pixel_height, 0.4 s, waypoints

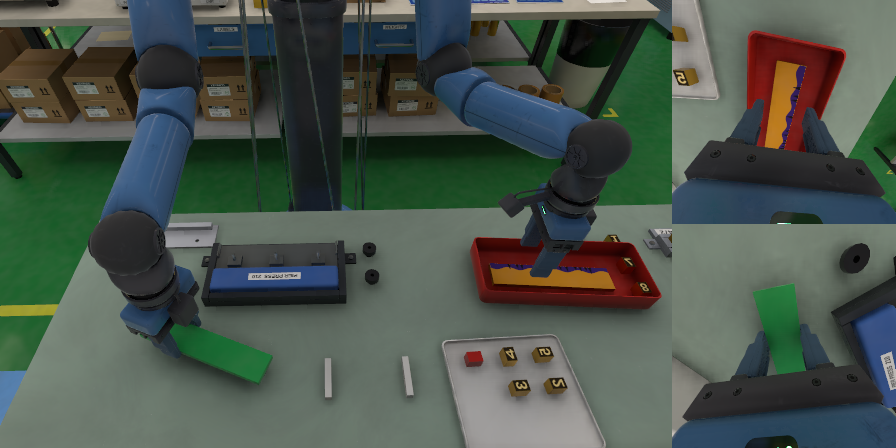R -243 593 306, -1 100 0, 36 0 93, 44. L 336 559 433, 0 100 0, 6 0 100, 55. Base. Camera 631, 0 74 67, 100 0 0

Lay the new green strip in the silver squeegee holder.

R196290082500493500490 L489249088500498500487 B500500500
